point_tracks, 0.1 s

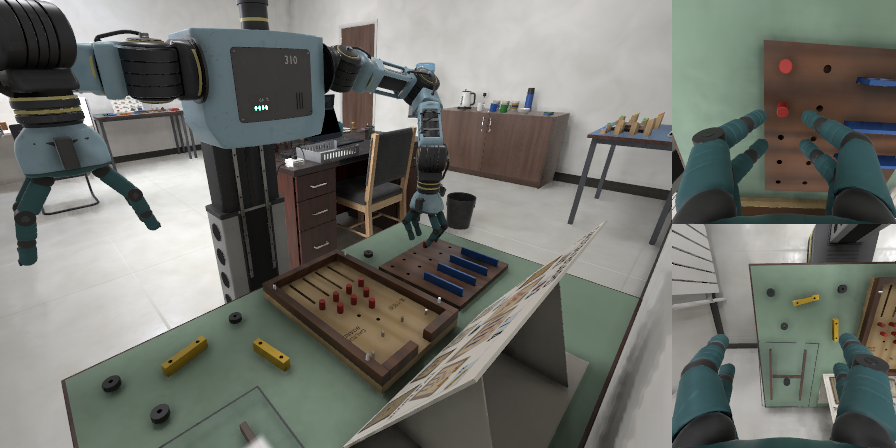R -312 9 425, 2 91 41, 74 -29 61, 112, tips 19 -66 131, 19 66 131, -19 66 131, -19 -66 131. L 247 35 932, 2 91 41, 71 27 -65, 36, tips 18 26 131, 19 -26 131, -19 -26 131, -19 26 131. Base. Camera 1256, -2 -91 -41
0: (57.5, 134.9, 0.376)
1: (24.3, 247.6, 0.385)
2: (147.1, 216.1, 0.465)
3: (0.019, -0.066, 0.131)
4: (0.019, 0.066, 0.131)
5: (-0.019, 0.066, 0.131)
6: (-0.019, -0.066, 0.131)
10: (426.6, 194.9, 0.883)
11: (431.7, 238.3, 0.913)
12: (414.2, 232.5, 0.950)
13: (0.018, 0.026, 0.131)
14: (0.019, -0.026, 0.131)
15: (-0.019, -0.026, 0.131)
16: (-0.019, 0.026, 0.131)
base: (0.000, 0.000, 0.000)

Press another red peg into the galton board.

0: (57.6, 134.8, 0.376)
1: (24.3, 247.4, 0.385)
2: (147.1, 216.1, 0.465)
10: (426.2, 196.3, 0.884)
11: (431.3, 239.6, 0.915)
12: (414.1, 233.9, 0.950)
13: (0.018, 0.023, 0.131)
14: (0.019, -0.024, 0.131)
15: (-0.019, -0.023, 0.131)
16: (-0.019, 0.023, 0.131)
